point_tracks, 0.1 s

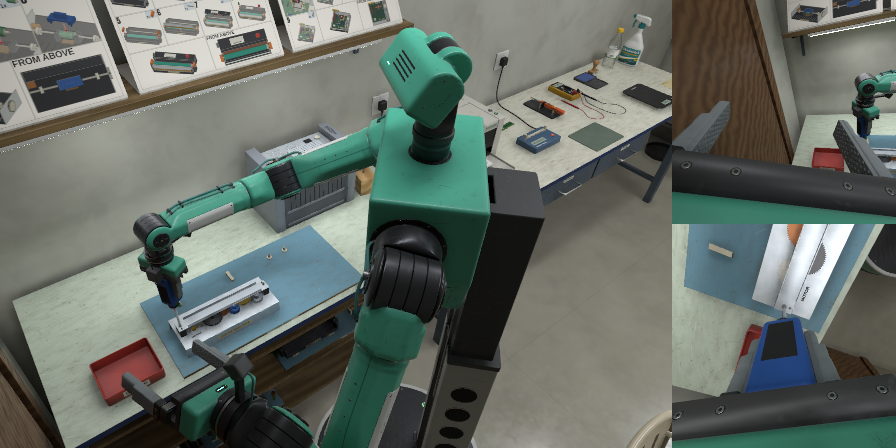R -432 173 1377, -2 75 67, 92 27 -28, 42. L -241 201 753, -80 -35 48, 56 -19 81, 110. Base. Camera 1278, 2 -75 -66
0: (159.9, 257.2, 1.298)
1: (159.4, 285.9, 1.386)
2: (179.2, 293.1, 1.369)
10: (225.5, 407.5, 0.696)
11: (201.1, 346.6, 0.806)
12: (126.1, 383.5, 0.701)
base: (0.000, 0.000, 0.000)

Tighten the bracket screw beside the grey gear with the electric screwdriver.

0: (160.4, 257.1, 1.297)
1: (161.3, 286.3, 1.384)
2: (177.8, 292.6, 1.370)
10: (226.1, 407.5, 0.696)
11: (201.6, 346.6, 0.806)
12: (126.7, 383.5, 0.701)
